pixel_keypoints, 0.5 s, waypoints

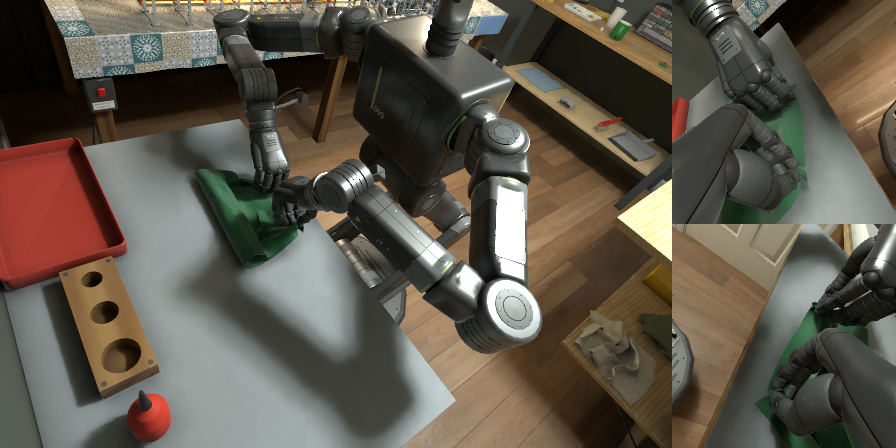R -148 -89 930, -24 64 73, 47 73 -48, 0, tips 16 37 122, 21 52 123, 5 49 124, -13 49 122, -28 52 109. L -82 -13 837, -24 64 73, 60 69 -40, 0, tips 16 -36 123, 21 -49 125, 5 -45 124, -13 -47 122, -27 -49 110. Base. Camera 672, 24 -64 -73

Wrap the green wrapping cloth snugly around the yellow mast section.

R442377492433433493437442493t500511497i500492498m500494499r500497500l500497500 L470427500t501488496i499509496m500502499r500499500l500500500 B500500500
